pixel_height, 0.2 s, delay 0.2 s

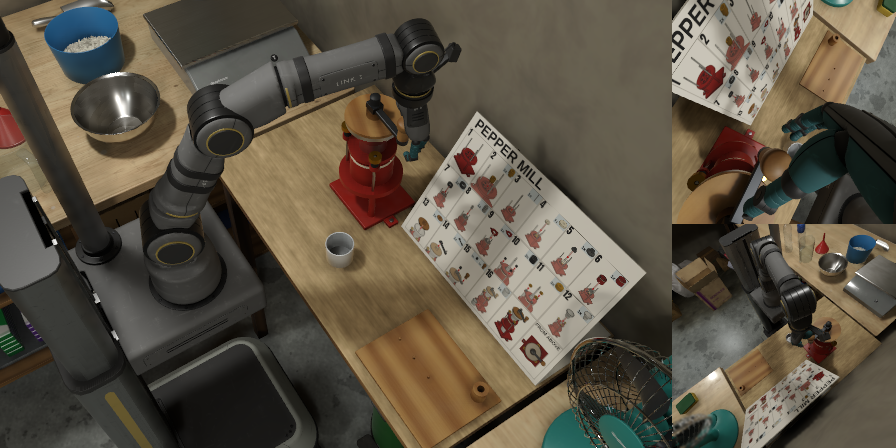R 124 875 835, -17 77 61, 22 63 -74, 79, tips 12 -7 104, 18 85 106, 3 85 105. Base. Camera 1183, 0 81 58, 100 0 0

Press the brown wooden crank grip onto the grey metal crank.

R407130304538499511499t500500500i500500500m500500500 B500500500
